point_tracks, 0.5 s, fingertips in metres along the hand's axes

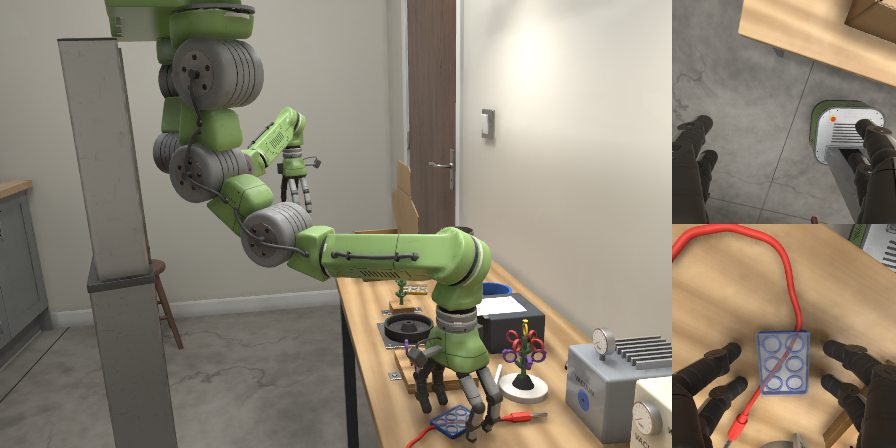R 186 294 832, 5 97 24, -57 -17 80, 75, tips 18 -47 146, 18 44 146, -18 44 147, -18 -45 146. L -125 -59 1673, 5 97 24, 36 21 -91, 126, tips 18 74 147, 18 -74 147, -18 -74 147, -18 74 147. Base. Camera 1315, -5 -97 -24
0: (455.2, 342.0, 0.803)
1: (478.9, 427.4, 0.794)
2: (432.8, 399.4, 0.870)
3 thumb: (0.018, -0.047, 0.146)
4 index: (0.018, 0.044, 0.146)
5 middle: (-0.018, 0.044, 0.147)
6 ring: (-0.018, -0.045, 0.146)
10: (292.2, 165.7, 1.644)
11: (301.9, 208.4, 1.607)
12: (288.3, 200.1, 1.740)
13 thumb: (0.018, 0.074, 0.147)
14 index: (0.018, -0.074, 0.147)
15 middle: (-0.018, -0.074, 0.147)
16 ring: (-0.018, 0.074, 0.147)
base: (0.000, 0.000, 0.000)

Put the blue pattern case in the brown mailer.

0: (454.9, 344.7, 0.804)
1: (472.9, 426.5, 0.804)
2: (437.7, 405.1, 0.862)
3 thumb: (0.018, -0.034, 0.146)
4 index: (0.018, 0.032, 0.147)
5 middle: (-0.018, 0.033, 0.147)
6 ring: (-0.018, -0.032, 0.146)
10: (292.2, 165.8, 1.644)
11: (301.9, 208.4, 1.607)
12: (288.3, 200.1, 1.740)
